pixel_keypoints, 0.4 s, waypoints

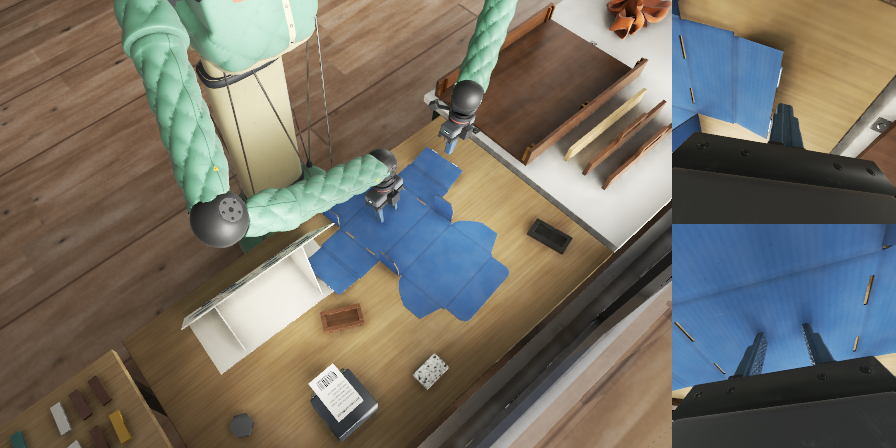R 151 -37 1532, 16 57 81, 69 -65 32, 50. L 349 -230 1593, -7 60 80, 70 -54 47, 0. Base. Camera 1333, -5 -50 -87

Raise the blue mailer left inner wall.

R546443502543491503556472501 L626348527612395515608398513 B500500500
